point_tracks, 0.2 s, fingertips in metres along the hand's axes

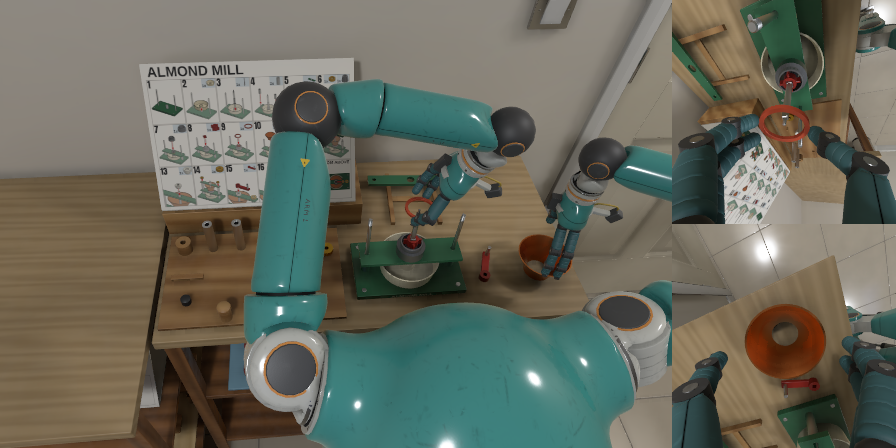R 441 40 1018, -3 64 77, -25 74 -62, 126, tips 0 -73 146, 12 71 146, -12 71 146. L 156 -35 918, -42 43 80, -26 79 -56, 52, tips 0 35 146, 12 -35 146, -12 -34 147. Base. Camera 890, 2 -64 -77
0: (574.3, 203.5, 0.926)
1: (550.5, 216.6, 1.064)
2: (551.6, 271.4, 0.973)
3 thumb: (0.000, -0.073, 0.146)
4 index: (0.012, 0.071, 0.146)
5 middle: (-0.012, 0.071, 0.146)
10: (460.0, 170.8, 0.822)
11: (416.3, 219.5, 0.898)
12: (422.6, 189.4, 0.938)
13 thumb: (0.000, 0.035, 0.146)
14 index: (0.012, -0.035, 0.146)
15 middle: (-0.012, -0.034, 0.147)
base: (0.000, 0.000, 0.000)

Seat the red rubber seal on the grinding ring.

0: (574.2, 203.4, 0.926)
1: (550.4, 216.4, 1.064)
2: (551.5, 271.2, 0.973)
3 thumb: (0.000, -0.072, 0.146)
10: (455.8, 184.1, 0.846)
11: (413.8, 230.0, 0.923)
12: (420.0, 200.7, 0.962)
14 index: (0.012, -0.034, 0.146)
